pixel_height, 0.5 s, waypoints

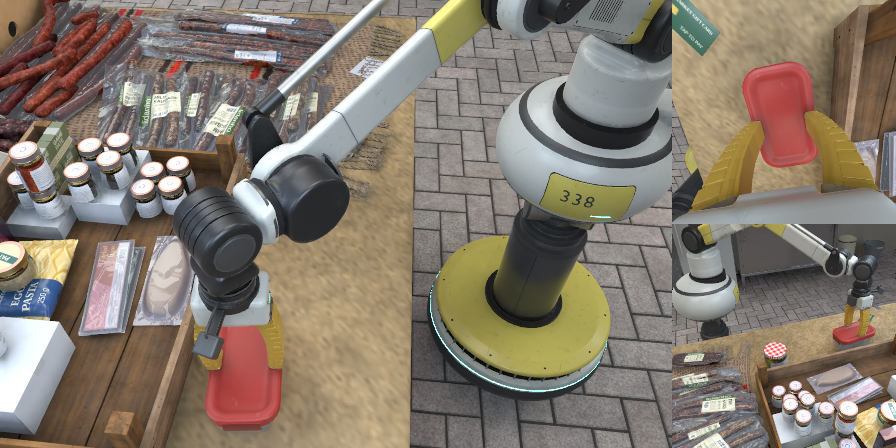R -124 696 391, -1 100 0, -100 -1 -3, 63. Camera 769, 0 73 68, 100 0 0

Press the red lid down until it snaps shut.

R246365057500500500496
